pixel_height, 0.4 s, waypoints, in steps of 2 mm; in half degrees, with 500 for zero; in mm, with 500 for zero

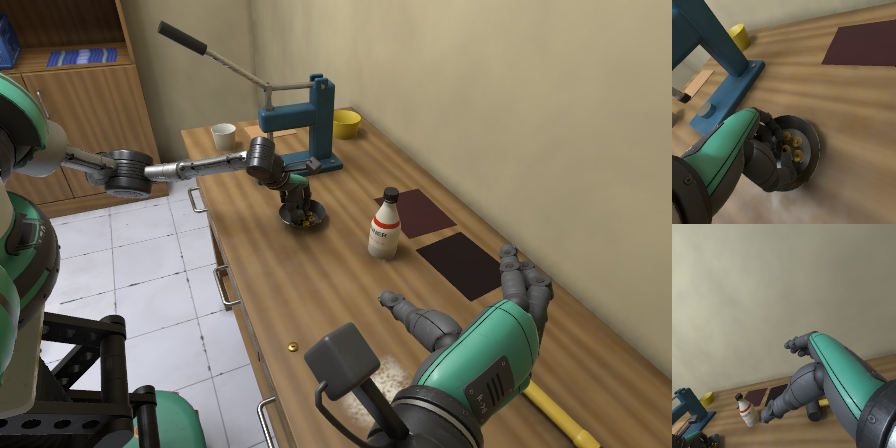R 118 267 256, -3 32 95, 92 -36 15, 96, tips 15 -12 123, 21 106 124, 4 106 125, -13 107 122, -28 104 102. L -50 596 763, 17 97 -14, -28 -9 -96, 10, tips 18 -29 106, 18 -64 108, 6 -44 74, -10 -40 65, -22 -40 58. Camera 1454, 3 63 78, 100 -5 0

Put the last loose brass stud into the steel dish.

R449280594 L302206444t500501500i500498500m500500501r500500500l501501502
